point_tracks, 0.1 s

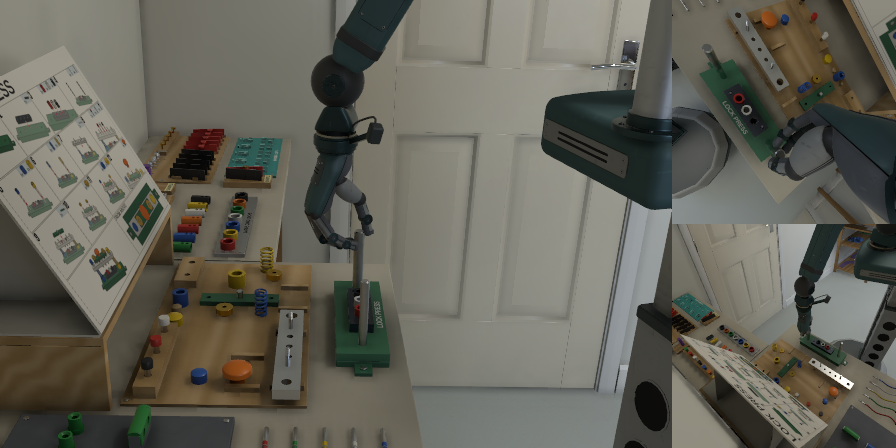R 32 17 1175, 56 70 45, -79 62 2, 15, tips 15 31 124, 24 60 125, 5 62 125. Base. Camera 558, 3 -93 -37
0: (311.2, 177.3, 1.121)
1: (365.5, 227.0, 1.175)
2: (347.1, 241.4, 1.175)
3: (0.015, 0.031, 0.124)
4: (0.024, 0.060, 0.125)
5: (0.005, 0.062, 0.125)
base: (0.000, 0.000, 0.000)

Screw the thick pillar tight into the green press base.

0: (311.5, 169.6, 1.155)
1: (361.8, 230.8, 1.172)
2: (350.9, 237.1, 1.180)
3: (0.015, 0.042, 0.121)
4: (0.023, 0.055, 0.124)
5: (0.006, 0.057, 0.123)
